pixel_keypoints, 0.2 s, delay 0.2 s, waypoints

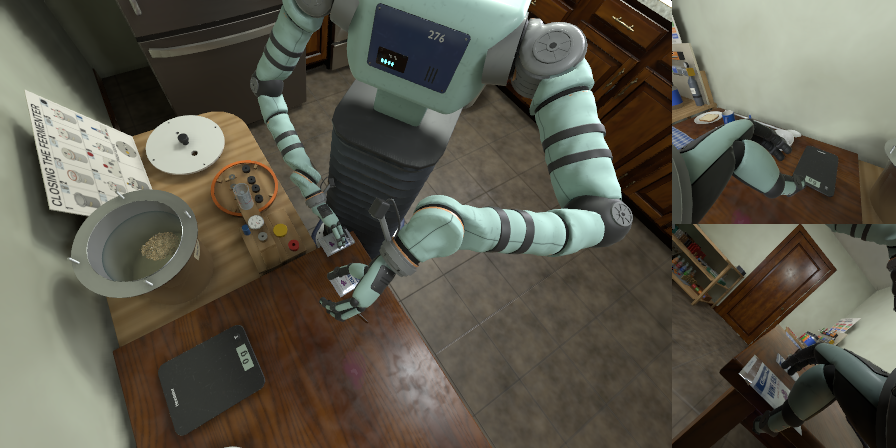R -2 40 933, 17 76 63, 48 49 -73, 68, tips 13 -1 105, 18 80 105, 3 80 105. L -10 109 510, -75 15 65, 20 -88 44, 32, tips 13 -17 105, 18 -61 105, 3 -62 105. Base. Camera 868, 7 -44 -90

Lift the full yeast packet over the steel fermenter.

R484464546493513505502520497t500500500i500500500m500500500 L554593501496575498490616503t500499500i500501500m500500500 B500500500
